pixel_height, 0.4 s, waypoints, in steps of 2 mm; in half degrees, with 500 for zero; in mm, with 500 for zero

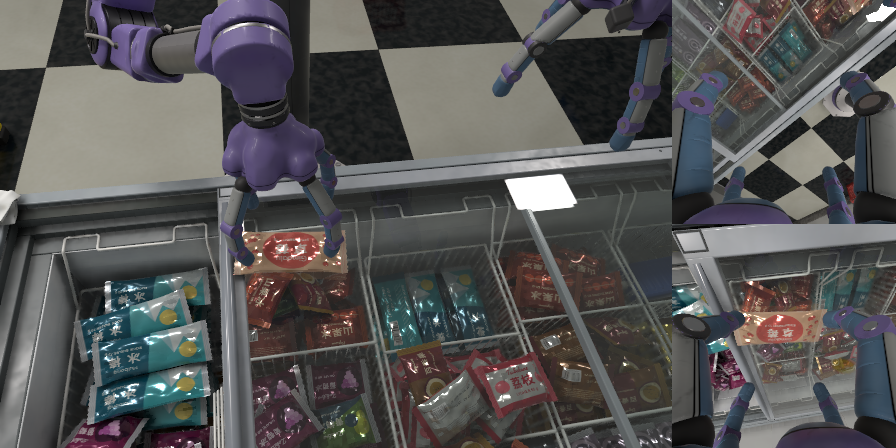R -38 592 381, 14 96 -24, 74 -26 -63, 148, tips 0 -84 179, 84 0 179, 0 84 179, -84 0 179. L 349 399 499, 0 100 0, -98 0 -19, 195, tips 0 110 179, 110 0 179, 0 -110 179, -110 0 179. Camera 1521, 5 84 54, 100 -6 0

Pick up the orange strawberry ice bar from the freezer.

R289222458513503509501i500500500m500500500r500500500 L579077561500500500500
